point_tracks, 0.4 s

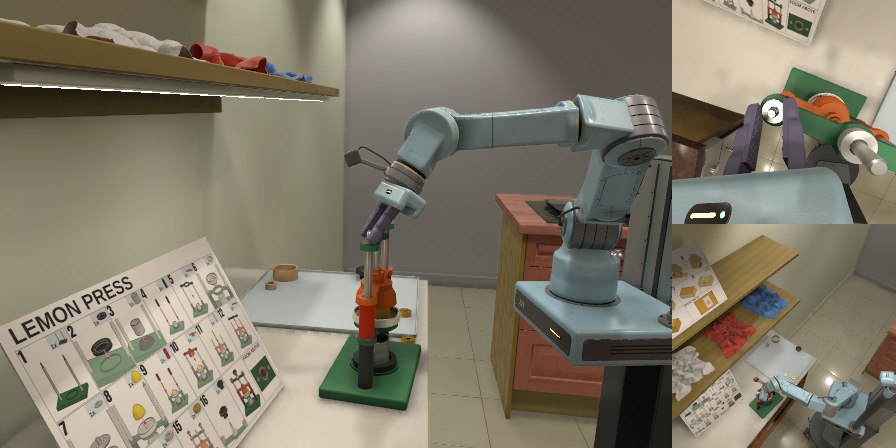R 54 13 873, -56 83 1, -30 -21 93, 21. Base. Camera 495, 1 -98 -22
0: (409.0, 170.3, 0.872)
1: (372.5, 233.6, 0.854)
2: (363.6, 228.0, 0.892)
base: (0.000, 0.000, 0.000)

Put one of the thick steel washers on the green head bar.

0: (409.0, 171.1, 0.871)
1: (373.7, 235.3, 0.848)
2: (362.5, 228.2, 0.896)
